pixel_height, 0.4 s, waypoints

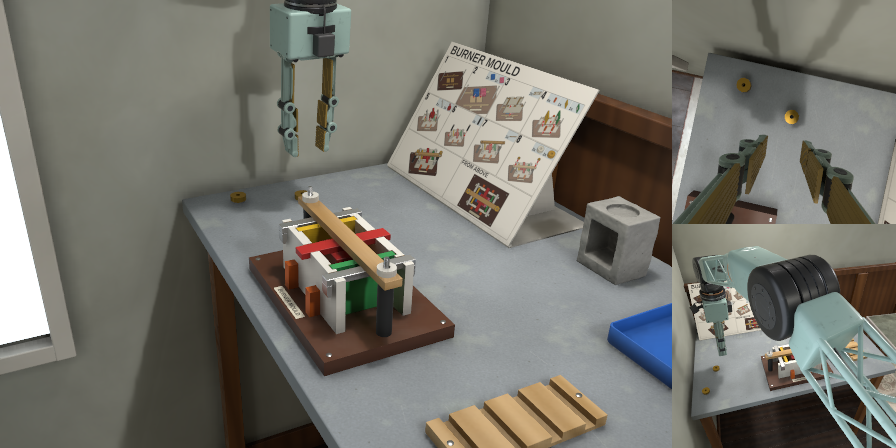R -51 427 1193, -4 100 4, 87 2 50, 51. Base. Camera 571, 0 45 89, 100 0 0

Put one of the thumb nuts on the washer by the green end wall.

R302169064497481496500
